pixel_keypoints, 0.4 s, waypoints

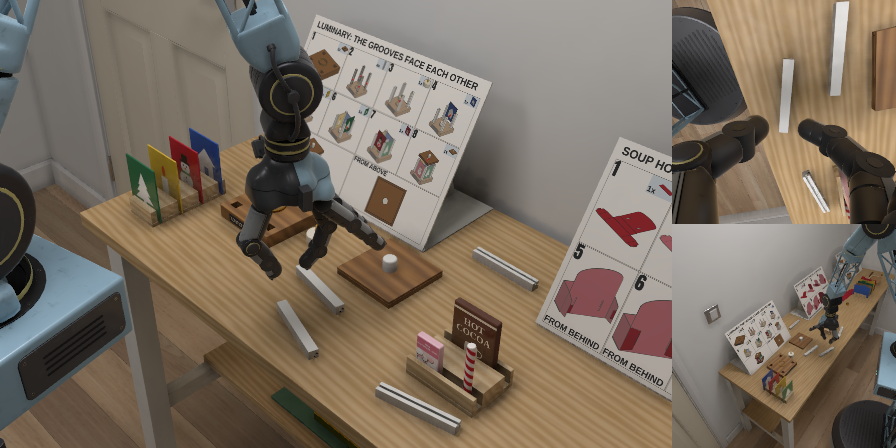R -65 51 1239, -1 83 56, 90 -24 36, 27, tips 0 -27 175, 30 124 157, 0 24 178, -30 124 157. Camera 875, -1 -82 -57

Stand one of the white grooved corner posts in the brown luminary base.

R454494522440603520472589521t500499500i500500500m500500500r500500500
